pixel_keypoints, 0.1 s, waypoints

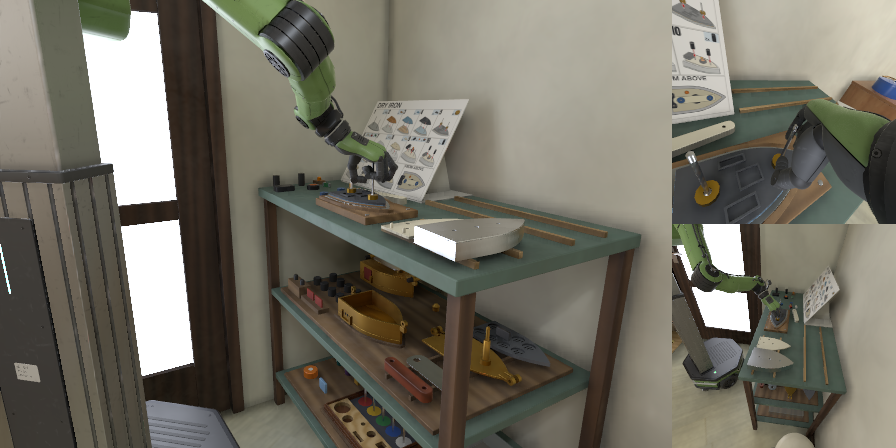R 90 -94 1033, 17 84 51, 95 -1 -31, 17, tips 16 24 106, 17 70 108, 7 43 74, -10 40 66. Base. Camera 1050, -1 -97 -26

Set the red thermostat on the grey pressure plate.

R529354494528427496547425493t500500500i500500500m500500500r500500500 B500500500
